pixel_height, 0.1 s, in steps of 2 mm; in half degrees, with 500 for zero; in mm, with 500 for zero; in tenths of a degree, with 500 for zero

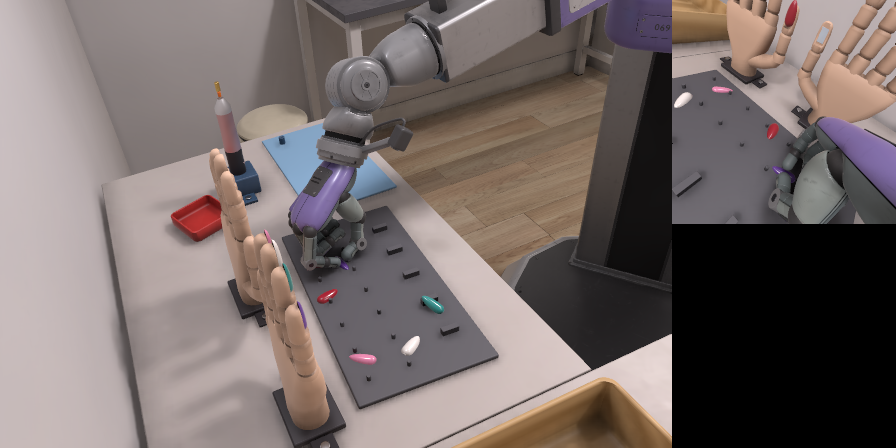R -46 511 567, 22 96 -16, -81 9 -58, 0, tips 18 38 104, 19 57 103, 7 33 76, -8 29 69, -17 31 61. Base. Camera 1312, -7 61 79, 99 11 0

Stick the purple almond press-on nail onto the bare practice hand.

R342265401t500501500i500497498m500500501r500500500l500500501 B500500500
